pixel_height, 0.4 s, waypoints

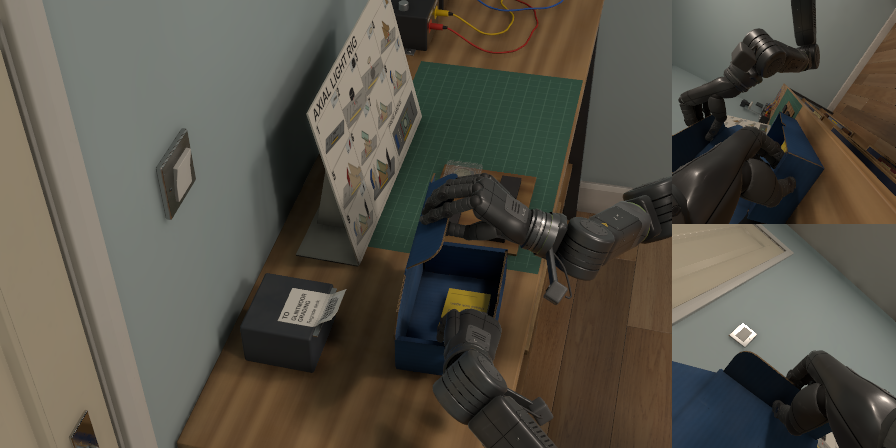R 79 1045 1188, -93 29 23, -29 -96 2, 0, tips 15 33 123, 21 47 124, 4 47 124, -13 48 122, -28 50 109. L 122 1208 1071, -22 86 46, -40 35 -84, 6, tips 15 -34 124, 21 -55 126, 5 -55 126, -13 -55 122, -28 -51 110. Base. Camera 1257, -3 66 75, 100 5 0

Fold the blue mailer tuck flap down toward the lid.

R431227192501503529500t501512497i499490497m501494497r501497498l501498499 L464354048500500500494t499483495i499510496m500503498r501505498l500500500 B500500500
